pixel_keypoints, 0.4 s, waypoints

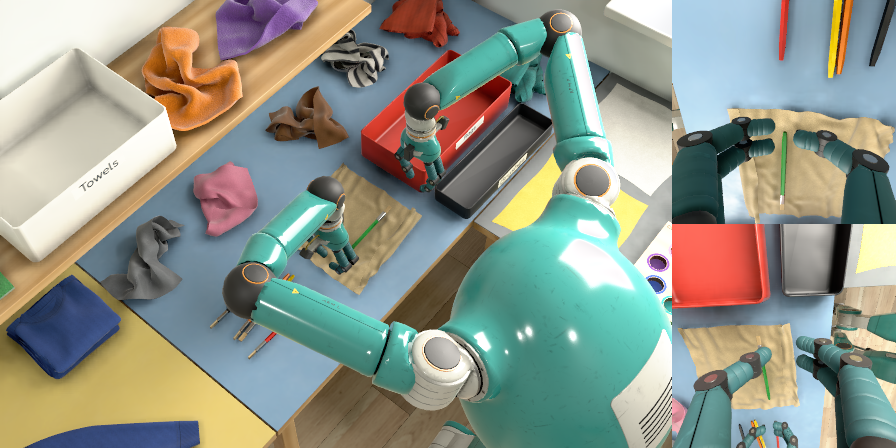R 177 -99 1862, 5 58 81, 76 51 -41, 27, tips 0 -22 146, 12 21 147, -12 21 147. L -12 77 1847, 3 56 83, -77 -52 38, 17, tips 0 18 129, 12 -16 130, -12 -17 130. Base. Camera 1614, -4 -57 -82

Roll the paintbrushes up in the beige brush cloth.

R583375500571421501591439499t500500500i500500500m500500500 L438592469439630470449643471t500499500i500501500m500501500
